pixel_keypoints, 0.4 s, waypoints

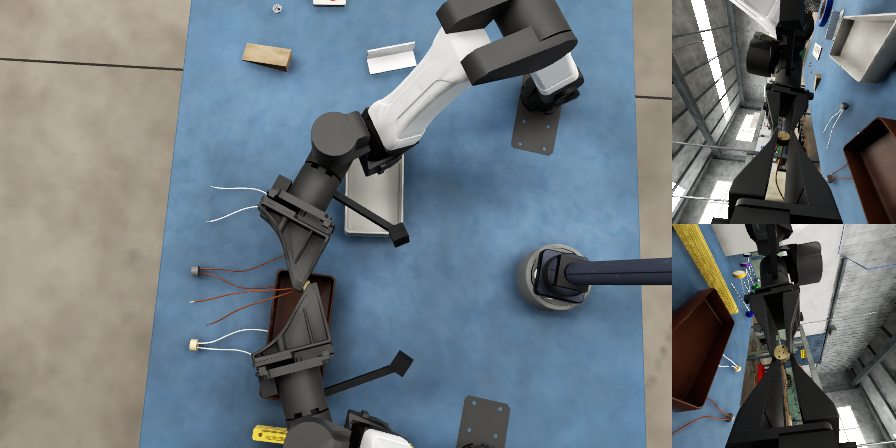R -46 76 761, -46 86 -20, 7 -19 -98, 16. L -29 90 759, -24 -96 17, -6 19 98, 16. Camera 915, 0 -18 -98

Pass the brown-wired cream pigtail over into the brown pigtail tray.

R506468500464588509464582490 L499738500477602497477599503
